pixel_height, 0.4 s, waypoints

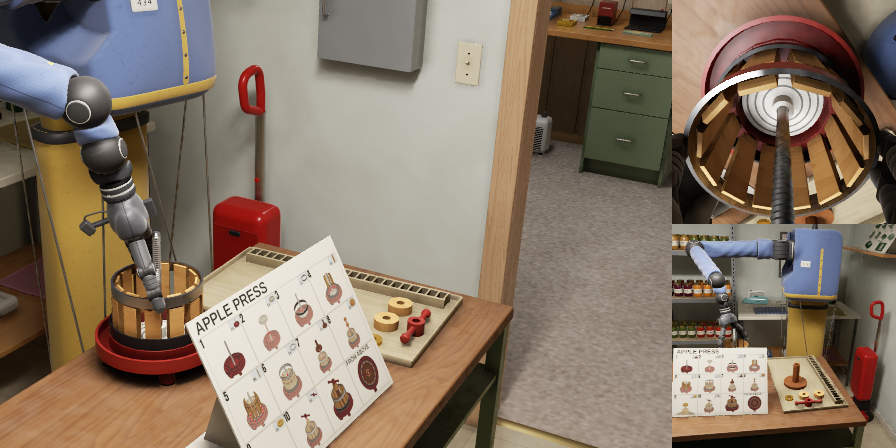R -306 781 1622, 27 96 10, -28 -2 96, 152, tips 0 -95 175, 15 88 178, -15 91 177. Camera 948, 2 37 93, 100 -5 0

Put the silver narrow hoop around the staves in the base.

R151279165499500500500t500497498i500503500m500503499
